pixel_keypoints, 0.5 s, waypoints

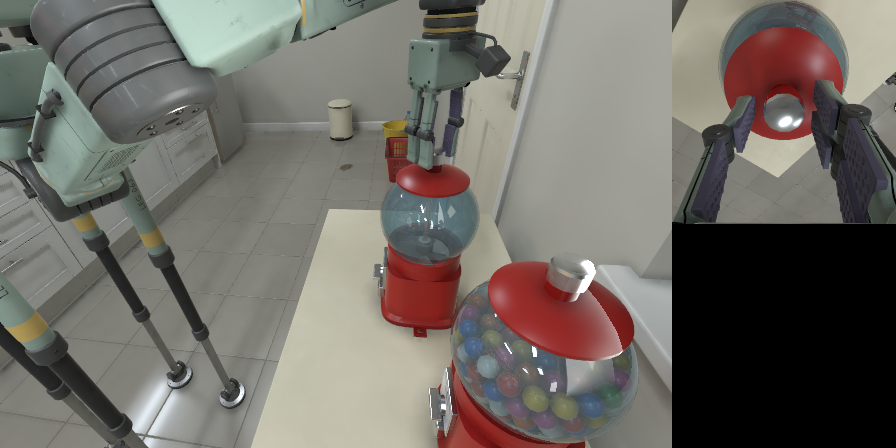R 150 -114 486, 6 82 57, -87 33 -38, 46. Base. Camera 520, -6 -82 -57

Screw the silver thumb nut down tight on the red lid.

R600190435617328463560350424 B500501500
